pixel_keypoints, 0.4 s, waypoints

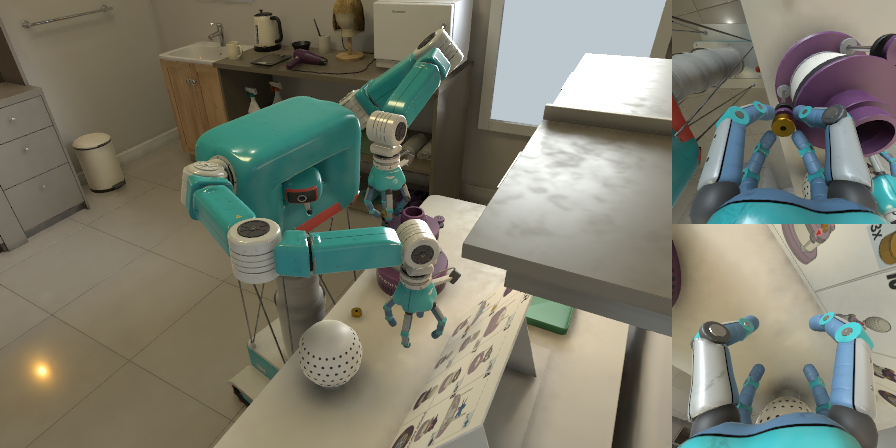R 160 213 973, 6 83 55, -43 52 -74, 74, tips 0 -43 123, 44 0 123, 0 44 123, -44 0 123. L 122 -29 1140, 6 84 54, 100 -7 1, 31, tips 0 23 122, 22 0 123, 0 -22 123, -22 0 123. Base. Camera 783, -6 -83 -55

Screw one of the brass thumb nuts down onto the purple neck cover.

R578586500583628502568677498t500500500i501500500m500500500r500500500 L549414500560477506538485493t500500500i500500500m500500500r500500500 B500500500
